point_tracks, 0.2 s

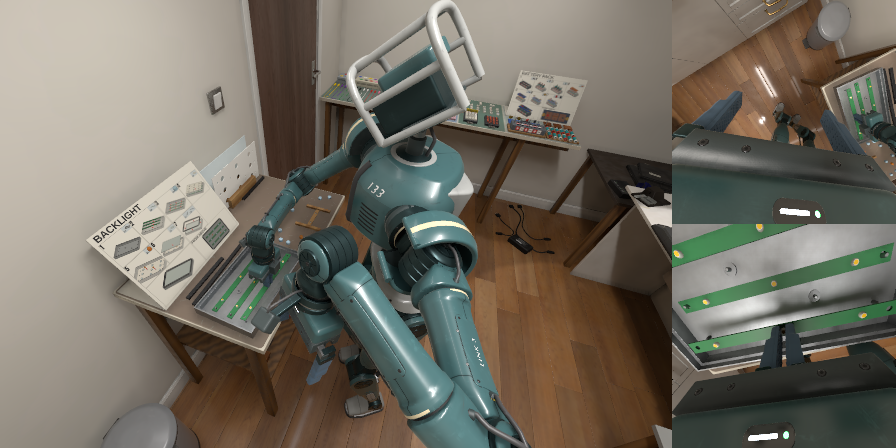R -223 189 996, -6 72 69, 38 -62 69, 7. L -64 200 508, -26 78 57, -50 -61 61, 110. Base. Camera 884, 5 -72 -69
0: (263.1, 256.9, 0.914)
1: (264.7, 283.7, 0.987)
2: (269.1, 277.5, 1.005)
10: (312.2, 296.6, 0.439)
11: (281.5, 311.7, 0.548)
12: (314.9, 378.4, 0.469)
base: (0.000, 0.000, 0.000)

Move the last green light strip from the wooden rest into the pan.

0: (264.0, 260.2, 0.925)
1: (265.5, 286.5, 0.998)
2: (269.9, 280.3, 1.017)
10: (312.3, 296.5, 0.440)
11: (281.6, 311.6, 0.548)
12: (315.1, 378.3, 0.469)
